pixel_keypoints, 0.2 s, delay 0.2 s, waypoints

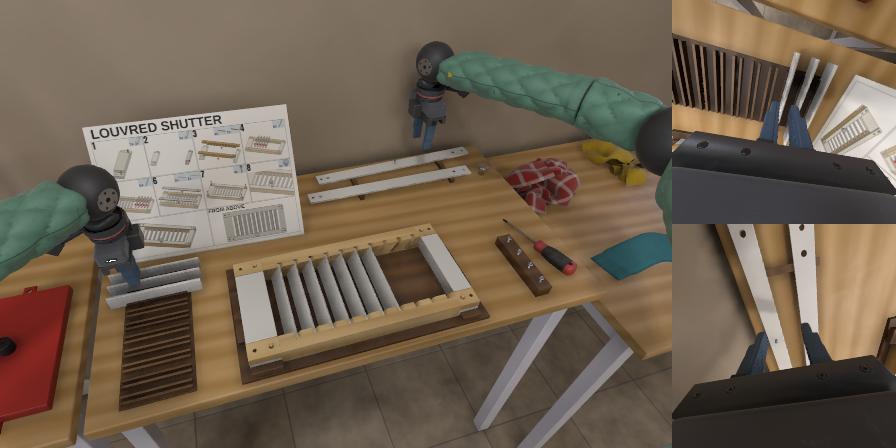R 228 -225 1131, -1 72 69, 32 66 -68, 47. L -389 97 816, 0 70 71, -32 -67 67, 14. Base. Camera 736, 1 -72 -70

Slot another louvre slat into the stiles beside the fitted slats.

R591310500579362500590382500 L272517514295569514294592509 B500501500
